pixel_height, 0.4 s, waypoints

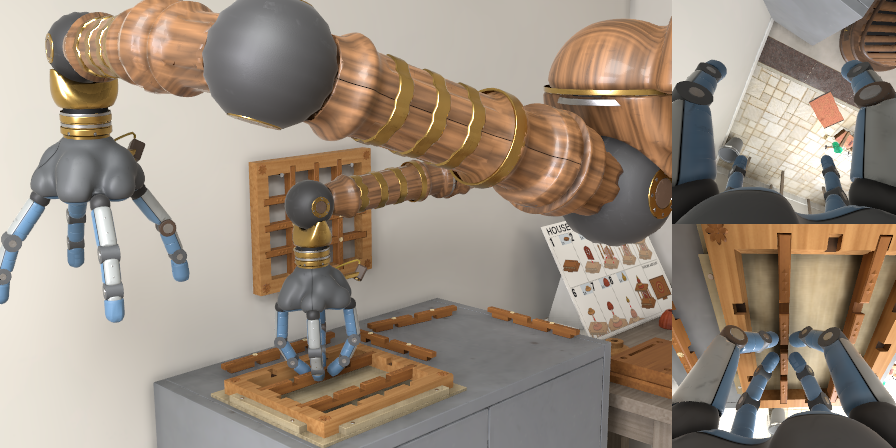R -40 564 1547, 3 100 -1, -4 -1 -100, 28, tips 0 -25 178, 24 0 178, 0 23 178, -24 -1 179. L -304 295 1132, -4 100 6, 90 1 44, 195, tips 0 110 179, 110 0 179, 0 -110 179, -110 0 179. Base. Camera 600, 0 20 98, 100 2 0

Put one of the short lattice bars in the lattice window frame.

R344345071505500517509t500496500i505500501m500505500r494500500 L092279305 B500500500
